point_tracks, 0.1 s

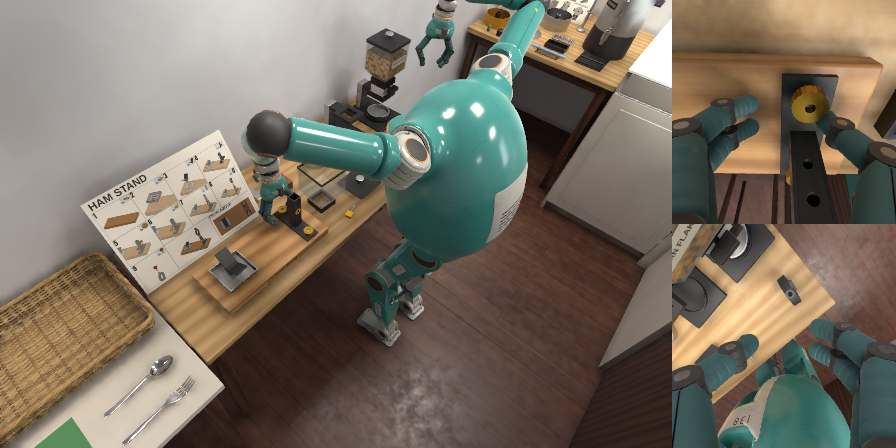R 323 -549 1389, -6 61 79, 99 -6 12, 44, tips 0 -31 145, 12 30 147, -12 30 147. L -174 -29 1286, 9 70 71, 69 -56 46, 49, tips 0 36 146, 12 -30 147, -12 -30 147. Base. Camera 1059, 4 -62 -79
0: (439.9, 25.3, 1.295)
1: (421.6, 60.7, 1.385)
2: (439.7, 60.4, 1.393)
3: (0.000, -0.031, 0.145)
4: (0.012, 0.030, 0.147)
5: (-0.012, 0.030, 0.147)
10: (271.8, 184.4, 1.200)
11: (287.4, 207.6, 1.302)
12: (270.9, 219.7, 1.270)
13: (0.000, 0.036, 0.146)
14: (0.012, -0.030, 0.147)
15: (-0.012, -0.030, 0.147)
base: (0.000, 0.000, 0.000)

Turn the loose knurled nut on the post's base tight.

0: (439.8, 25.3, 1.295)
1: (421.5, 60.7, 1.385)
2: (439.6, 60.4, 1.393)
5: (-0.012, 0.029, 0.147)
10: (269.5, 186.7, 1.194)
11: (283.7, 211.3, 1.292)
12: (270.7, 220.8, 1.267)
13: (0.000, 0.028, 0.145)
